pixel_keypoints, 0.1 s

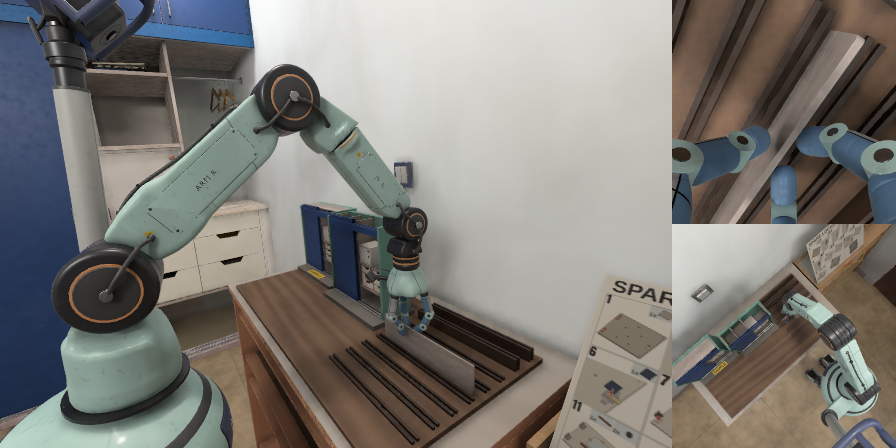R 172 242 723, 8 98 20, 85 -18 49, 21, tips 0 -19 147, 16 9 146, -16 9 146. Base. Camera 476, -8 -97 -21

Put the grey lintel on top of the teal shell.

R569580500566654502576647498t500503500i499499501m501499501
